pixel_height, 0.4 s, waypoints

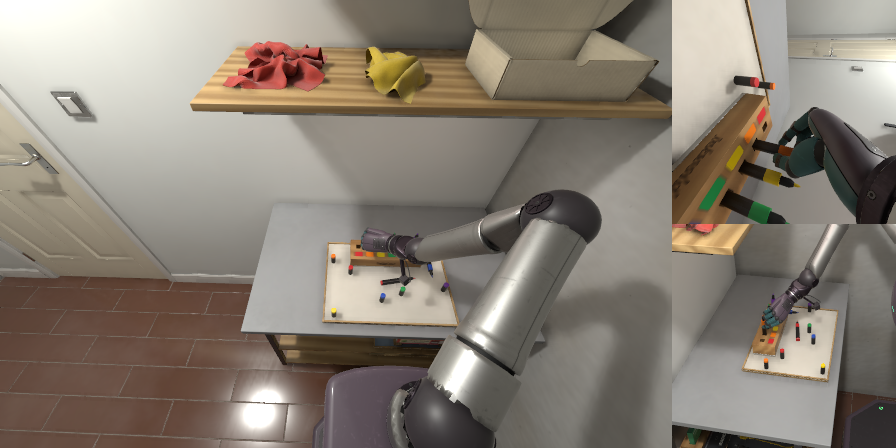R 123 759 582, 2 64 76, -100 0 2, 4, tips 15 33 124, 16 60 125, 6 44 67, -10 42 59, -22 40 54. Base. Camera 869, 0 76 65, 100 0 0

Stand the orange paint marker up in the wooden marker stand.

R369240104500500500504t500497500i500503500m500500500l500500500 B500500500
